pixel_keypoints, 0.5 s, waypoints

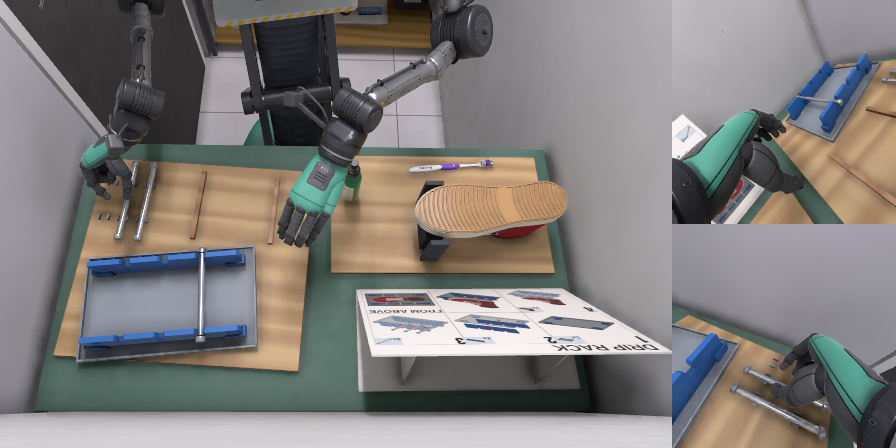R -437 -60 911, 2 74 68, -100 1 1, 12, tips 15 27 125, 15 66 126, 7 43 74, -10 40 66, -21 39 60. L -68 -13 824, -23 50 84, 43 -72 55, 75, tips 15 -2 125, 21 -92 126, 4 -92 126, -12 -92 122, -27 -90 109. Base. Camera 911, 3 -36 -93

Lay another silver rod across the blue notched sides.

R267378529295451528276451527t500500500i500500500m500500500r500500499l500500500 L473430500474460502448519498t500500500i500500500r500500500l499497499 B500500500
